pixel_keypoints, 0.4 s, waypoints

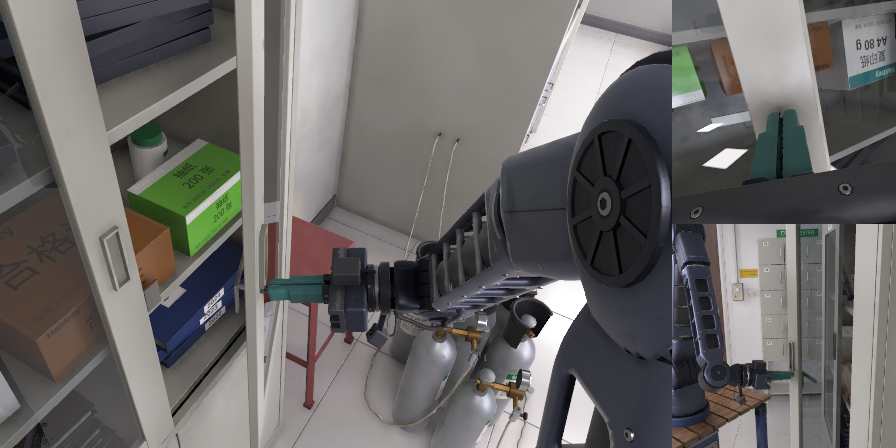R -78 89 726, -100 3 9, -5 67 -74, 2. Camera 1690, 9 -74 -67

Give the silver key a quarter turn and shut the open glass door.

R459604471381575501375588506
